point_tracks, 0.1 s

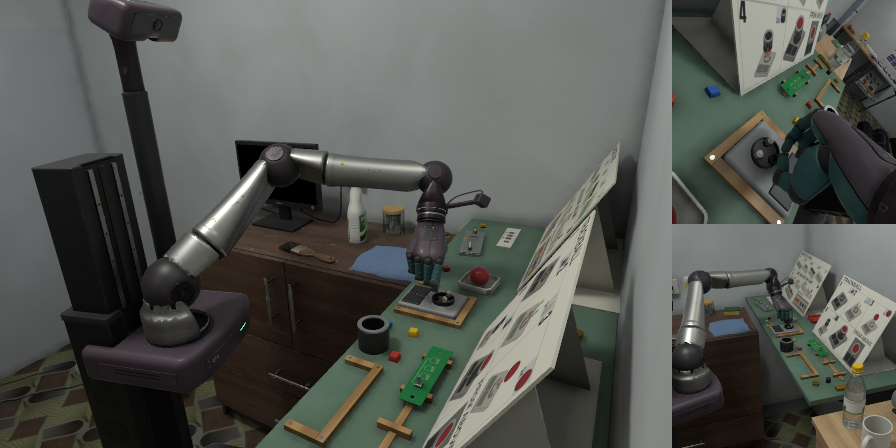R 206 135 934, 6 94 34, -30 34 -89, 0, tips 17 35 106, 19 56 108, 7 44 65, -10 40 58, -21 40 52. Base. Camera 501, -6 -94 -34
0: (434.6, 234.2, 0.893)
1: (434.4, 285.5, 0.942)
2: (433.4, 290.0, 0.925)
3: (0.017, 0.035, 0.106)
4: (0.019, 0.056, 0.108)
5: (0.007, 0.044, 0.065)
6: (-0.010, 0.040, 0.058)
7: (-0.021, 0.040, 0.052)
base: (0.000, 0.000, 0.000)

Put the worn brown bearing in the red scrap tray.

0: (435.0, 228.8, 0.889)
1: (434.7, 280.6, 0.938)
2: (433.7, 285.1, 0.921)
3: (0.018, 0.040, 0.104)
4: (0.019, 0.051, 0.105)
5: (0.007, 0.044, 0.064)
6: (-0.010, 0.041, 0.057)
7: (-0.021, 0.041, 0.051)
